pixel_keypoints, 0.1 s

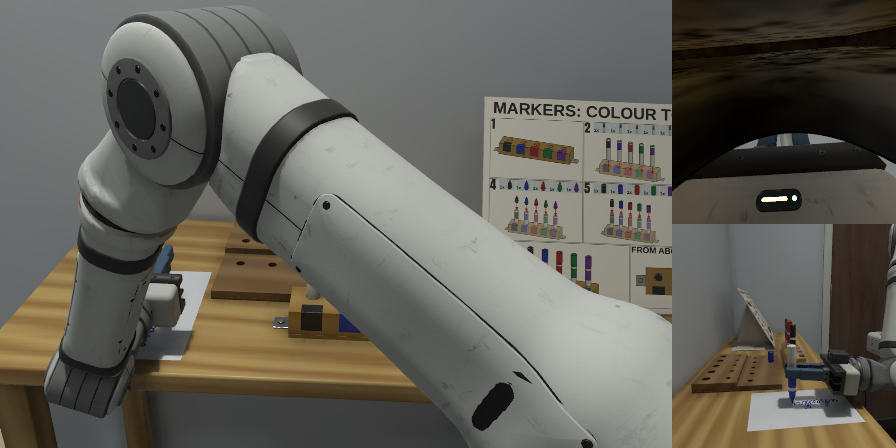R -237 41 799, 4 -49 87, -100 -4 2, 17. Base. Camera 463, 4 -90 -43

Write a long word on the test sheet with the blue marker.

R283625506323542506307542505 B500500500
